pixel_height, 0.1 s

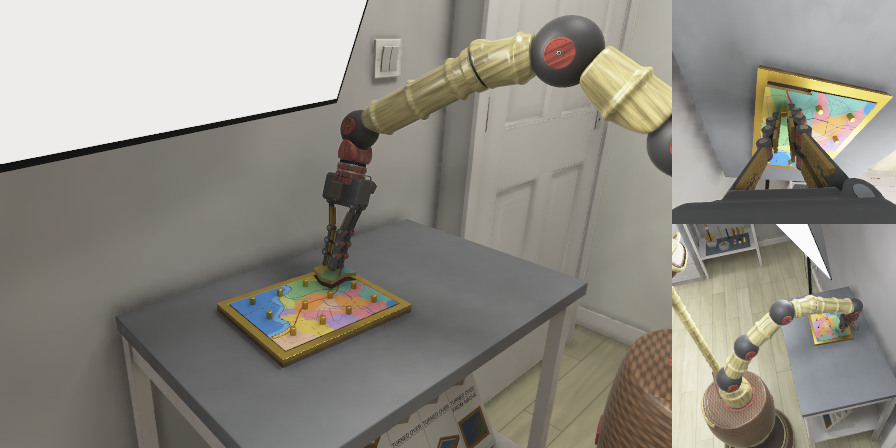R -2 466 1026, -20 95 -25, 80 1 -60, 10. Base. Camera 529, 0 35 94, 100 -1 0

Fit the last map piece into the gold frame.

R332260057500500500497 B500500500
